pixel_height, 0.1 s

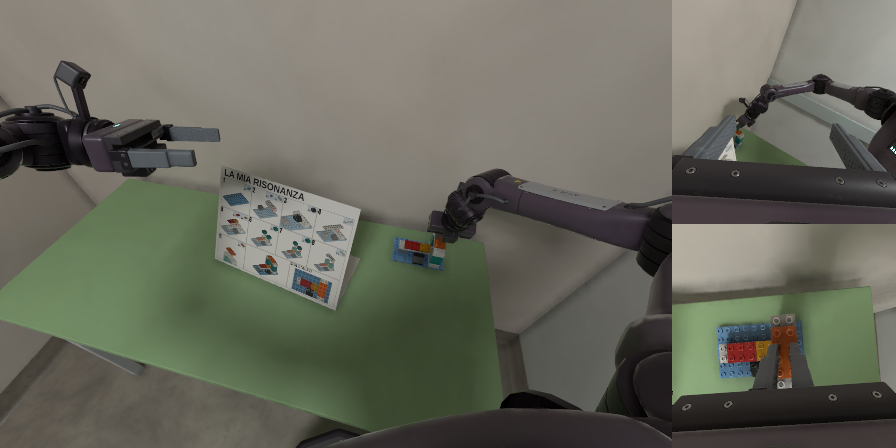R 311 643 529, 10 92 38, 97 0 -24, 13. L -199 234 364, 100 7 7, 9 -30 -95, 110. Base. Head -16 48. Camera 752, 0 75 67, 100 0 0

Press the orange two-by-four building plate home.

R441232124500500500524 L199144517 B500500500
